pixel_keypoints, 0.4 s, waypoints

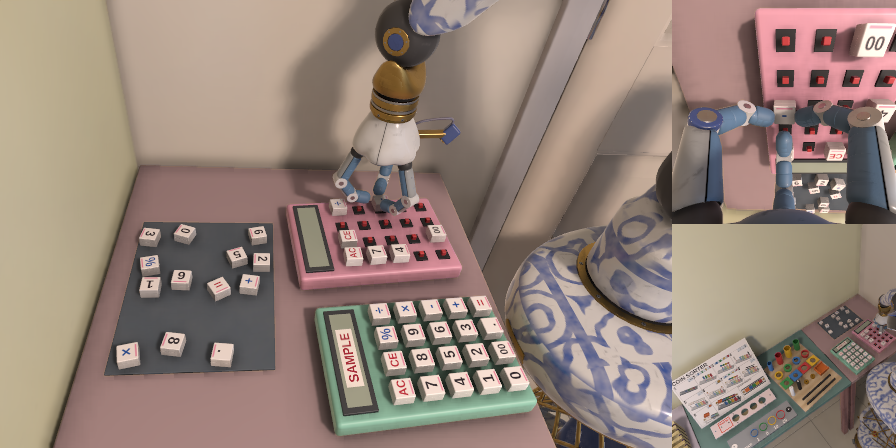R 57 -34 740, -10 74 67, -32 61 -72, 22, tips 0 -20 133, 18 10 133, -14 8 131. Base. Camera 505, 11 -74 -67

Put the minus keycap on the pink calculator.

R551362500541455498534476503t500500499i499500500m499500500 B500500500
